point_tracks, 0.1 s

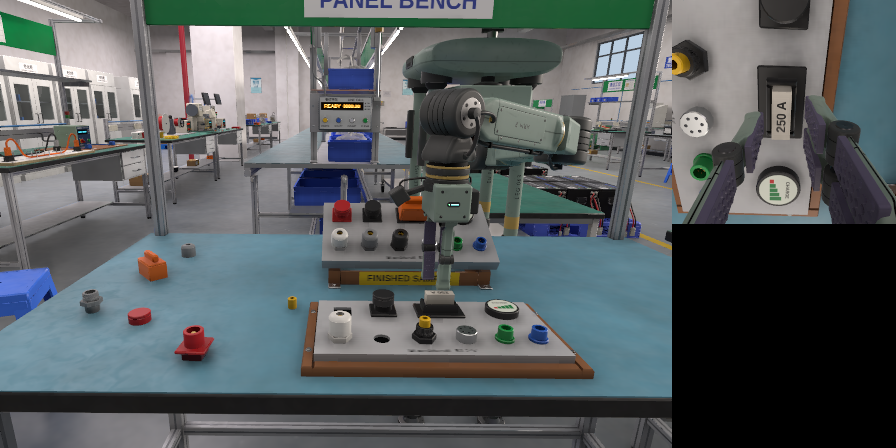R 165 78 666, -1 97 26, -3 -26 97, 31. Base. Camera 336, 1 -97 -26
0: (444.3, 198.0, 0.635)
1: (443.2, 278.4, 0.641)
2: (434.5, 266.5, 0.690)
base: (0.000, 0.000, 0.000)

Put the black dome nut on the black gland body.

0: (436.4, 169.1, 0.652)
1: (439.4, 249.2, 0.651)
2: (424.0, 237.0, 0.714)
